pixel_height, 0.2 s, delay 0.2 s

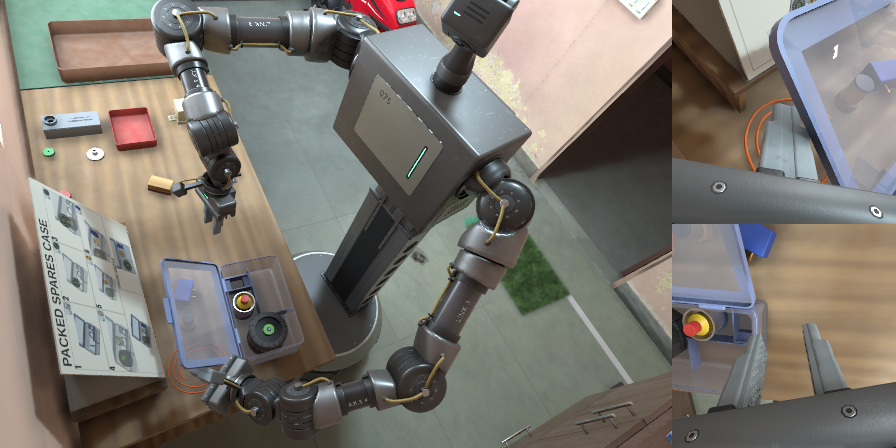R -65 966 598, -2 98 -18, -60 13 79, 32. L -45 1055 260, -73 57 37, 45 1 89, 0. Base. Camera 1169, 21 81 55, 97 -26 0

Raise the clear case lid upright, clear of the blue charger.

R182225214517549481500 L213360163500500500501 B500500500
